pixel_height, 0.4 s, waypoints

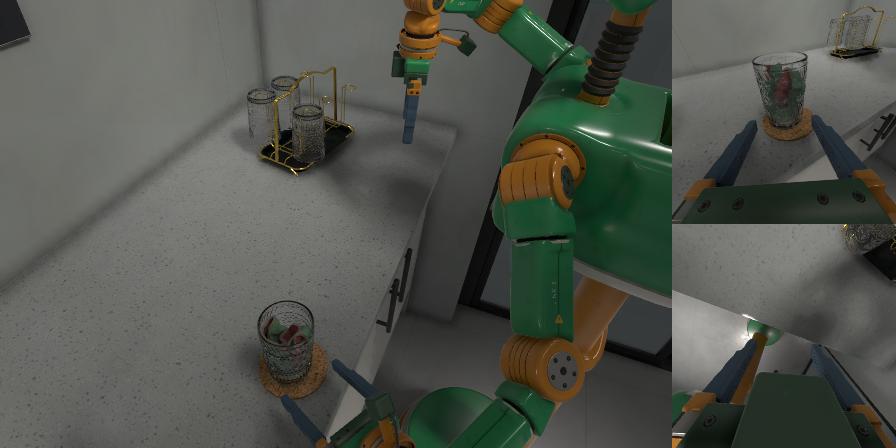R 146 418 765, 1 100 2, 12 -2 99, 80. L -19 609 333, -59 30 75, 79 -1 62, 80. Camera 662, 1 66 75, 100 -2 0

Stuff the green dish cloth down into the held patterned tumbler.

done
